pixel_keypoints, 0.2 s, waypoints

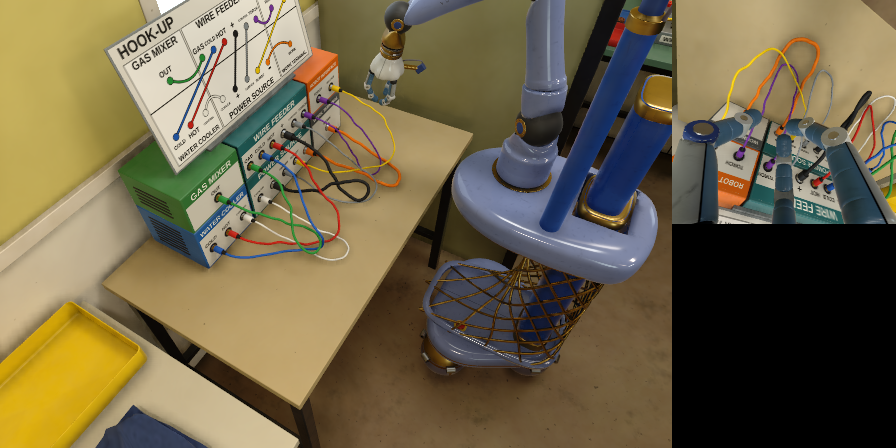R 127 -362 1365, -11 57 82, -53 66 -53, 24, tips 0 -36 147, 10 6 146, -10 6 146. Base. Camera 1911, -4 -64 -76

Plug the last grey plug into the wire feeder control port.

R552255500550301501540316497t500500500i500500501m500500500 B500500500
